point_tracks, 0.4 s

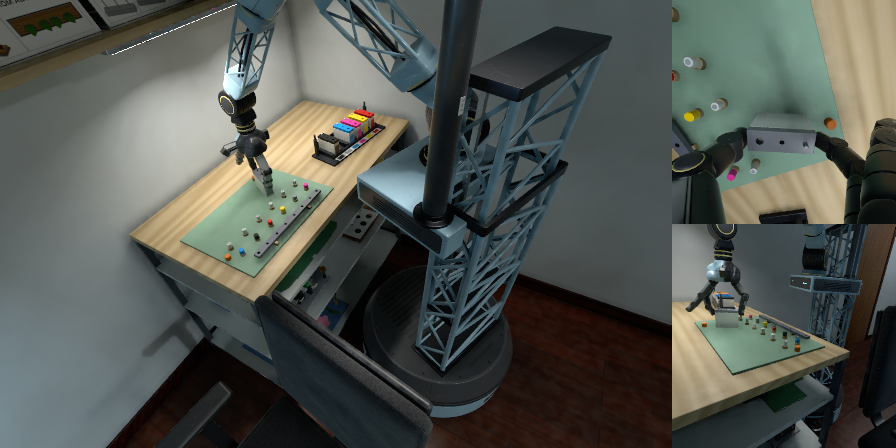R -263 -173 1219, 10 70 70, -57 -54 62, 81, tips 0 -57 176, 30 119 162, 0 48 178, -30 123 159. Base. Camera 1606, -9 -71 -70
0: (250.8, 144.2, 1.134)
1: (266.5, 180.4, 1.188)
2: (253.8, 167.4, 1.250)
3: (0.000, -0.057, 0.176)
4: (0.030, 0.119, 0.162)
5: (0.000, 0.048, 0.178)
6: (-0.030, 0.123, 0.159)
base: (0.000, 0.000, 0.000)

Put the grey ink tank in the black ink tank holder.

0: (250.1, 140.3, 1.125)
1: (264.9, 175.7, 1.184)
2: (253.6, 165.3, 1.234)
3: (0.000, -0.033, 0.173)
4: (0.030, 0.110, 0.169)
5: (0.000, 0.014, 0.171)
6: (-0.030, 0.110, 0.169)
